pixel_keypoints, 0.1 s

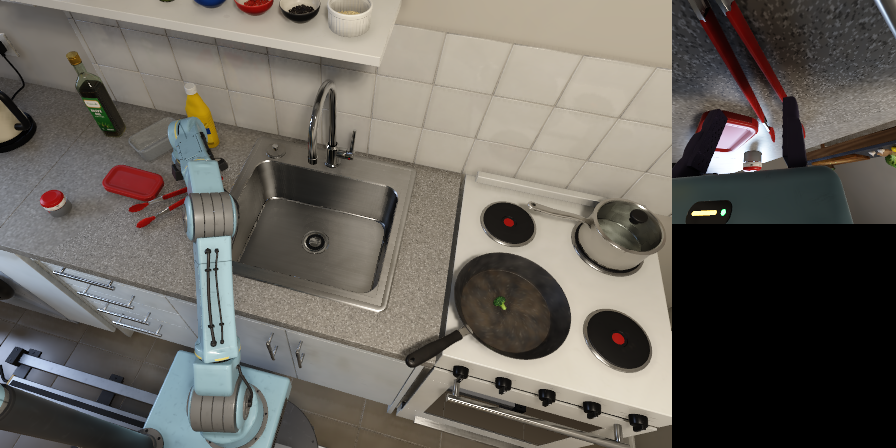R -423 -100 1207, -23 66 72, 55 70 -46, 61. Base. Camera 1918, 1 -56 -83

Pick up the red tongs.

R351407506347441506358469506 B500500500
